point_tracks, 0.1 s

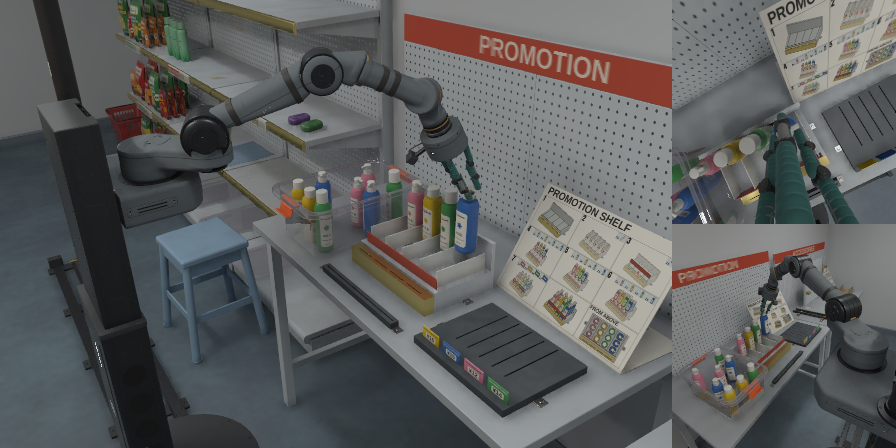R 332 -86 1631, 46 68 56, 66 17 -74, 31. Base. Camera 944, -5 -89 -45
0: (450.4, 153.0, 1.564)
1: (459.7, 187.5, 1.650)
2: (476.1, 190.1, 1.612)
base: (0.000, 0.000, 0.000)

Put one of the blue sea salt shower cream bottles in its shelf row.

0: (450.8, 160.8, 1.575)
1: (465.2, 195.6, 1.650)
2: (471.8, 196.6, 1.634)
